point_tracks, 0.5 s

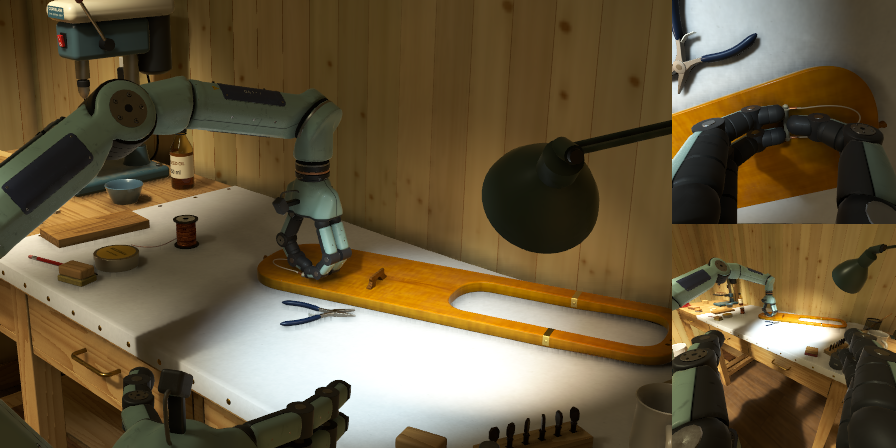R -89 155 871, 20 -24 95, 98 11 -18, 152, tips 0 -92 177, 15 90 178, -15 90 178. L -42 87 1744, -1 95 32, -74 -22 63, 1, tips 0 15 158, 15 -8 160, -15 -8 160. Camera 664, 1 -95 -32
0: (188.0, 460.2, 0.757)
1: (142.7, 383.8, 0.886)
2: (329.1, 410.8, 0.856)
3: (0.000, -0.092, 0.177)
4: (0.015, 0.090, 0.178)
5: (-0.015, 0.090, 0.178)
10: (311.4, 207.5, 1.705)
11: (306.9, 270.3, 1.750)
12: (315.4, 273.3, 1.737)
13: (0.000, 0.015, 0.158)
14: (0.015, -0.008, 0.160)
15: (-0.015, -0.008, 0.160)

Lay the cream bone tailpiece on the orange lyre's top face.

0: (187.9, 460.1, 0.757)
1: (142.7, 383.7, 0.886)
2: (329.0, 410.7, 0.855)
10: (308.3, 186.9, 1.689)
11: (301.6, 248.4, 1.745)
12: (320.0, 254.4, 1.717)
13: (0.000, 0.027, 0.160)
14: (0.015, -0.023, 0.160)
15: (-0.015, -0.023, 0.160)
